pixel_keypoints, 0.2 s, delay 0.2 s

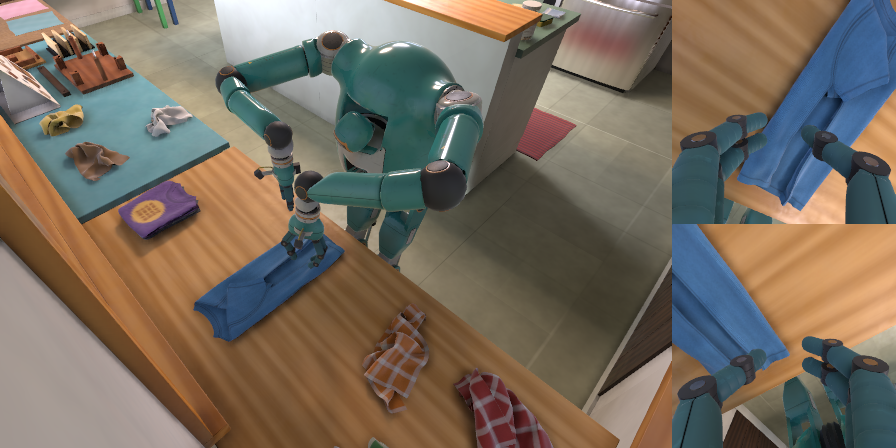R -142 -71 1212, 3 68 73, -23 -71 67, 35, tips 0 -26 146, 12 26 147, -12 26 146. L -87 90 1061, -12 75 65, -96 -26 12, 33, tips 0 26 145, 12 -24 146, -12 -24 147. Base. Camera 1761, 0 -67 -74

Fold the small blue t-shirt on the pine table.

R450424509455480505457459511t500499500i500499500m500499500 L482496521468542519490544529t500500500i500500500m500499500 B500500500
